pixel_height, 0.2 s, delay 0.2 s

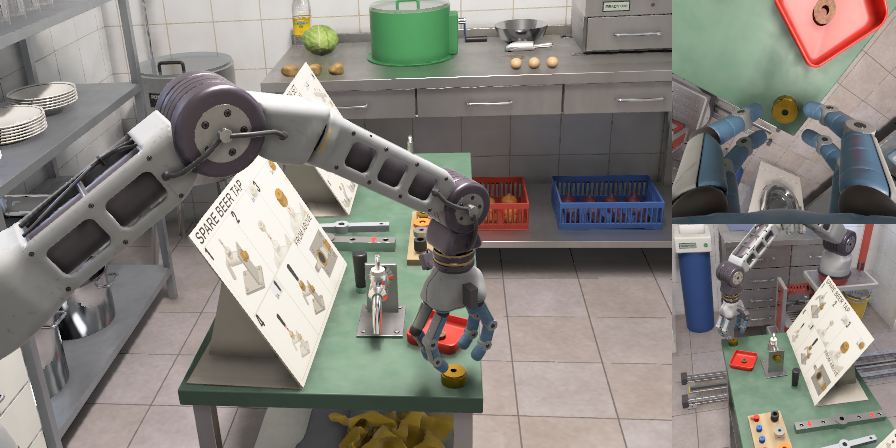R 133 698 1049, -1 100 0, 90 1 43, 45, tips 18 -31 146, 18 29 146, -18 29 146, -18 -30 146. Camera 754, -3 41 91, 100 7 0

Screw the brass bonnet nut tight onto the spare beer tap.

R452355048500500500501t500501500i500501500m500501500r500499500
